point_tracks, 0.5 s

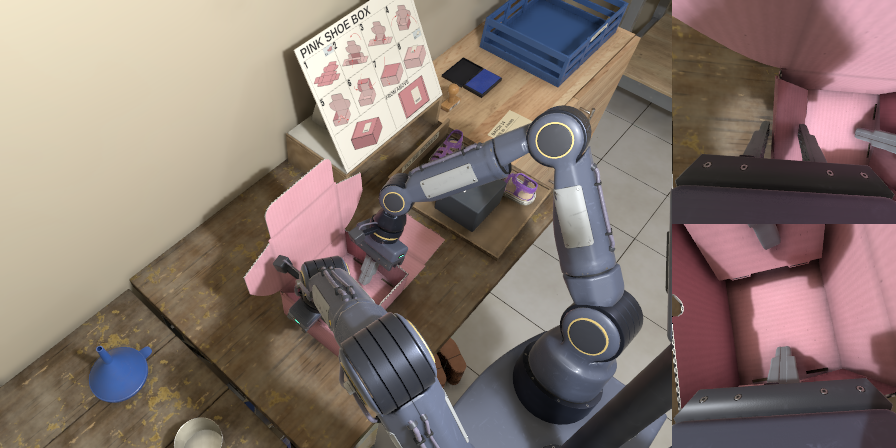R 64 117 1284, -27 78 56, -69 -57 46, 0. L -47 181 1183, -13 41 90, 67 -64 38, 40. Base. Camera 1124, 0 -59 -81
0: (382.0, 234.0, 1.217)
1: (367.7, 279.7, 1.279)
2: (361.1, 274.1, 1.289)
10: (317.7, 296.0, 1.074)
11: (321.8, 303.3, 1.194)
12: (301.2, 324.5, 1.171)
base: (0.000, 0.000, 0.000)

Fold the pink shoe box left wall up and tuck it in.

0: (382.2, 236.8, 1.225)
1: (368.1, 282.7, 1.286)
2: (361.5, 277.2, 1.295)
10: (318.0, 305.3, 1.102)
11: (310.9, 315.8, 1.215)
12: (299.9, 327.0, 1.200)
